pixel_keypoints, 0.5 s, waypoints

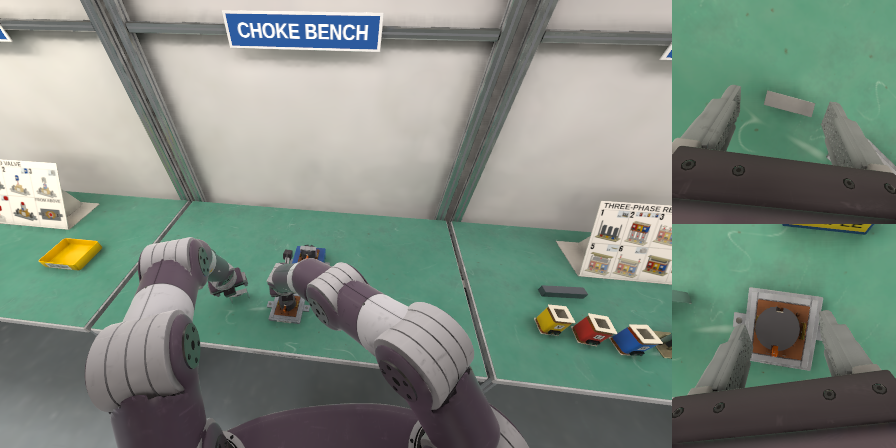R -157 221 893, -9 37 92, 98 -12 15, 68. L -358 215 918, -19 39 90, 89 -30 33, 81. Base. Camera 885, 0 -72 -69

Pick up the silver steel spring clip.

R480584472469594483495593470 L391580513413583510384597517 B500500500
